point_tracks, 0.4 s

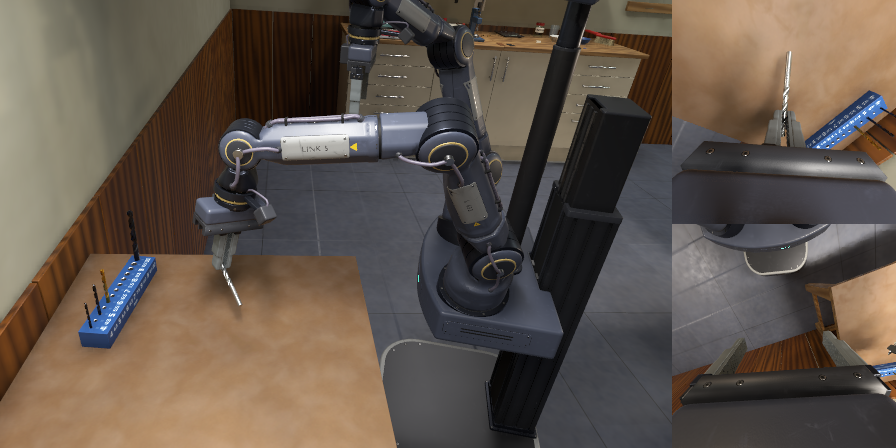R 49 -269 1071, -7 86 50, -18 49 -86, 110. L -203 65 874, -26 85 45, -76 11 -64, 7. Base. Camera 595, 7 -86 -50
0: (362.9, 41.9, 1.010)
1: (361.5, 91.8, 1.127)
2: (353.2, 108.1, 1.015)
10: (232.0, 200.7, 0.819)
11: (214.0, 260.8, 0.865)
12: (227.7, 258.4, 0.883)
base: (0.000, 0.000, 0.000)

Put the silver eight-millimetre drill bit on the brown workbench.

0: (362.9, 41.9, 1.011)
1: (361.5, 91.9, 1.127)
2: (353.2, 108.1, 1.015)
10: (230.9, 214.5, 0.852)
11: (226.4, 277.6, 0.889)
12: (237.3, 275.7, 0.899)
